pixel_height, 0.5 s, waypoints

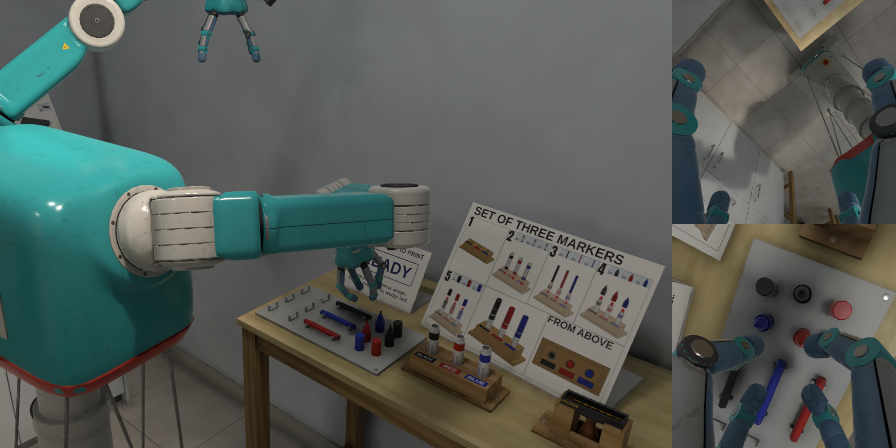R 80 627 1161, 31 95 5, -86 30 -42, 42, tips 0 -27 123, 27 0 123, 0 28 123, -28 0 124. L -212 173 1303, 0 100 0, 83 0 -56, 126, tips 0 73 123, 73 0 123, 0 -73 123, -73 0 123. Base. Camera 751, 1 38 92, 100 -3 0

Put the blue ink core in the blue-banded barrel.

R351297087500540535501t500500500i501500500m500500500r499500500 L227052578 B500500500
